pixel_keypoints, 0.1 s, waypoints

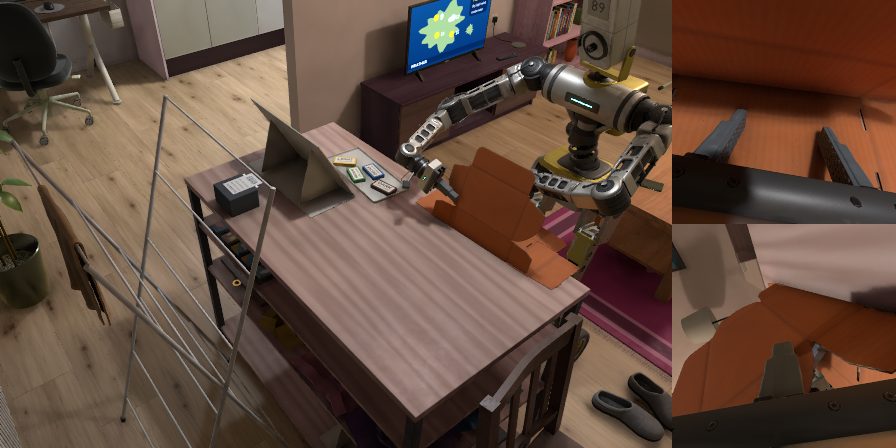R 375 -89 1826, 69 67 -27, -21 54 82, 0. L 493 17 1842, -66 75 8, -52 -53 66, 80. Base. Camera 2058, -1 -78 -63

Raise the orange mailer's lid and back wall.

R600417518627454518625458518 L676468501641497503663522503 B500500500
